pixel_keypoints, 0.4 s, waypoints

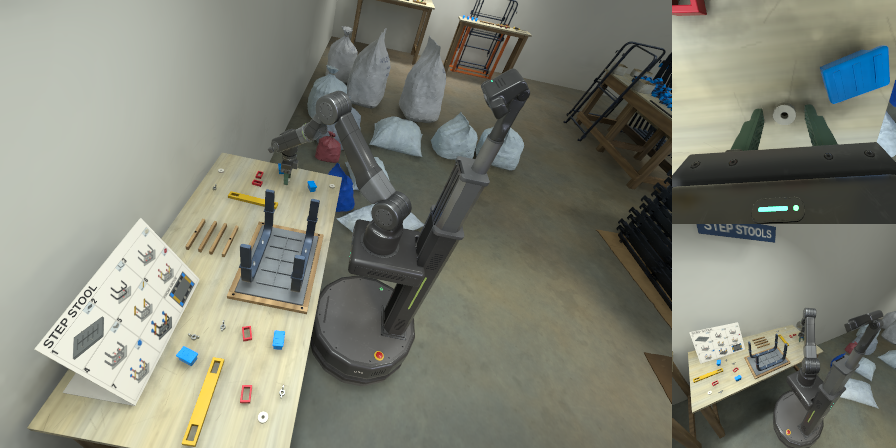R -241 -222 1691, -16 72 68, 13 -67 73, 50. Base. Camera 1047, 16 -71 -68

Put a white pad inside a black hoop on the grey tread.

R452401500450434511451430489 B500500500
